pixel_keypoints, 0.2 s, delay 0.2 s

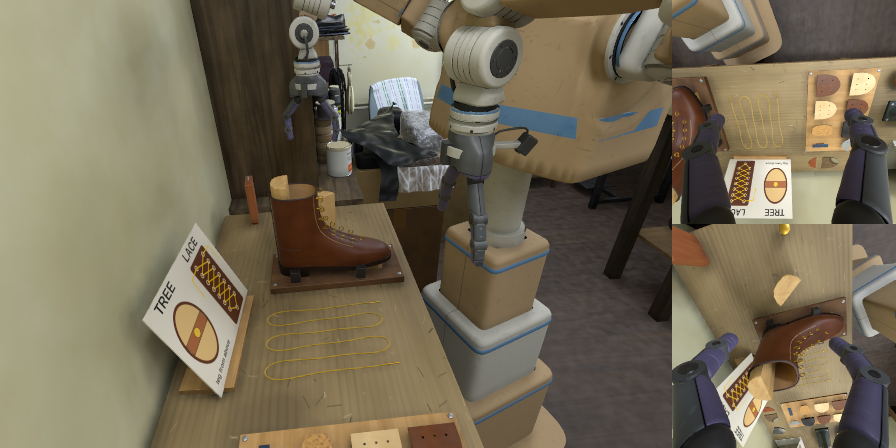R -60 -224 977, 4 86 51, 98 7 -20, 100, tips 0 -59 146, 0 58 147. L 182 3 575, 5 85 52, 8 51 -85, 126, tips 0 75 146, 0 -74 147. Base. Camera 642, -5 -86 -51

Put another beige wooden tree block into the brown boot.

R480350575462423535503408607i500500500 L630388499 B500500500
